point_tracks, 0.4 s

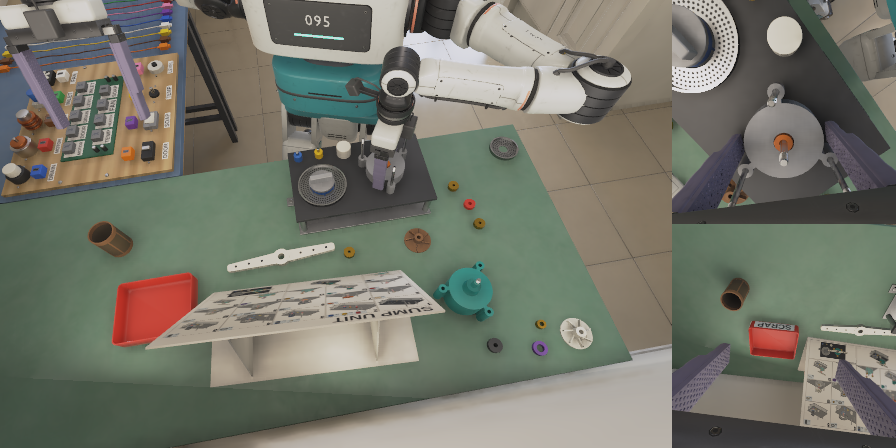R -399 -184 606, 8 82 57, 99 -12 2, 128. L 114 -135 817, 3 44 90, 35 -84 41, 98. Base. Camera 1572, -3 -44 -90
0: (64.4, 36.3, 0.538)
1: (57.1, 119.8, 0.605)
2: (144.7, 110.0, 0.608)
10: (390.1, 128.8, 0.709)
11: (391.8, 144.9, 0.841)
12: (376.7, 185.1, 0.793)
base: (0.000, 0.000, 0.000)

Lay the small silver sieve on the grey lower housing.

0: (64.5, 36.1, 0.538)
1: (57.2, 119.6, 0.605)
2: (144.7, 109.8, 0.608)
10: (396.3, 100.7, 0.642)
11: (397.1, 123.1, 0.774)
12: (381.1, 165.5, 0.725)
